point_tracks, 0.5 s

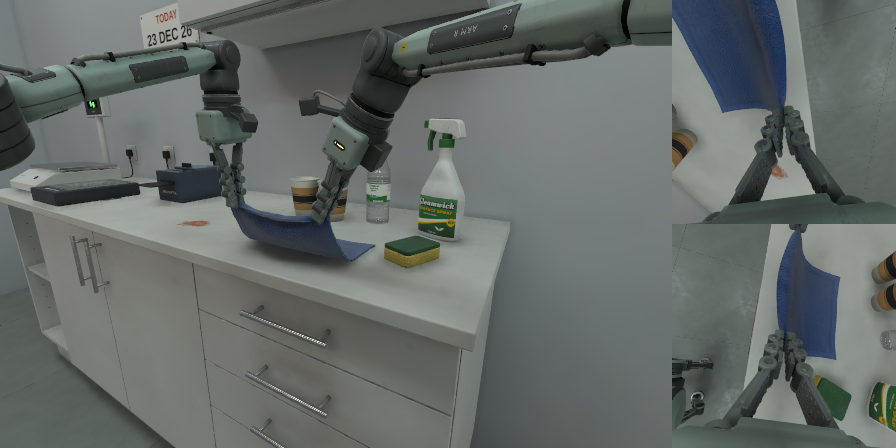R -22 -22 521, -37 69 63, 56 -38 74, 3. L -198 -52 625, 0 93 38, -52 32 -79, 3. Camera 232, 0 -96 -27
0: (350.7, 148.0, 0.446)
1: (317.3, 211.8, 0.513)
2: (325.6, 206.9, 0.530)
10: (225.4, 133.2, 0.580)
11: (228.9, 198.1, 0.616)
12: (238.2, 195.0, 0.634)

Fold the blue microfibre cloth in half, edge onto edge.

0: (344.3, 130.3, 0.429)
1: (315.6, 197.1, 0.504)
2: (323.2, 192.2, 0.518)
10: (220.9, 119.3, 0.565)
11: (227.0, 185.9, 0.607)
12: (235.2, 183.0, 0.623)
